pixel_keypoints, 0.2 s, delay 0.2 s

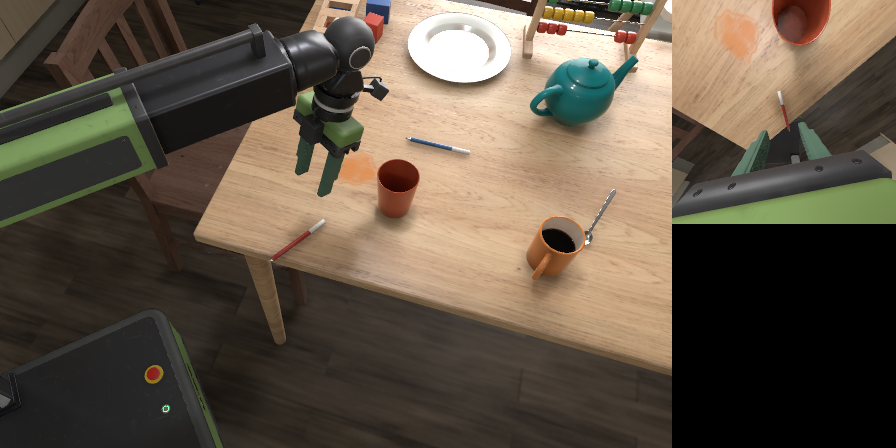R -39 -80 941, -22 66 72, 65 65 -40, 50. Camera 924, -1 -52 -85

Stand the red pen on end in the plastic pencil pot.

R491377547465436542490472543
